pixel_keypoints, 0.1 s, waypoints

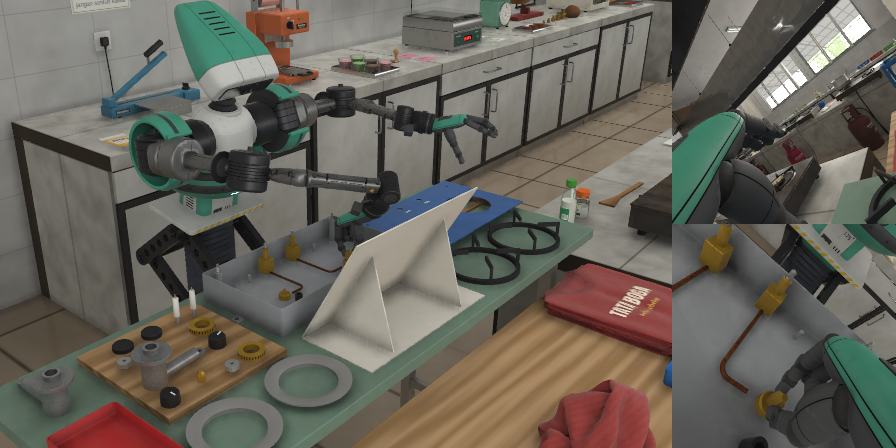R 34 73 1914, 0 92 40, -78 -25 58, 3, tips 16 35 124, 16 61 125, 6 45 62, -10 43 56, -22 42 51. L 393 -215 2126, 69 72 11, -68 58 45, 96, tips 15 12 123, 21 -106 124, 4 -106 125, -13 -107 122, -28 -104 102. Base. Camera 872, 0 -92 -40

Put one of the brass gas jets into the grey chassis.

R513476500515543501510541499t501512496i502488496m500500500r500499500l501499501 L610337500623403500655364500i500500500m500500500 B499499500
